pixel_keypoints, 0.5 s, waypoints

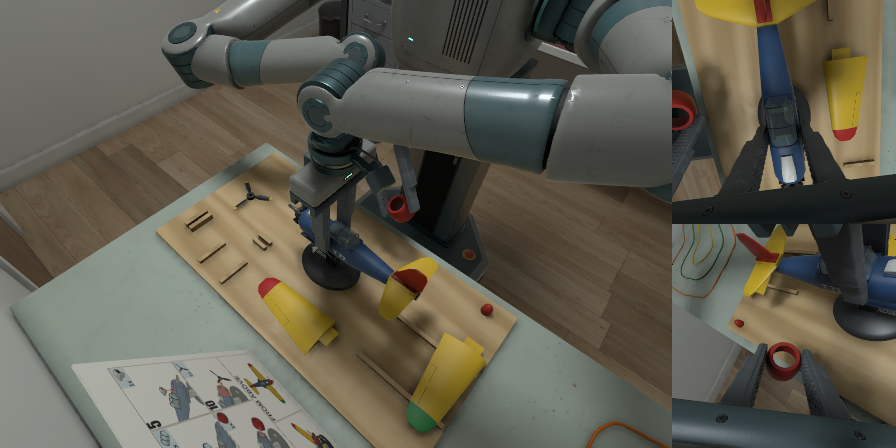R 112 -30 688, 27 94 19, -80 11 59, 44. L -5 17 645, -2 62 79, -66 58 -47, 42. Base. Camera 1427, 2 -62 -79

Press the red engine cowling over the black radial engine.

R482340518510436517505431536 L497439499488527505506502494
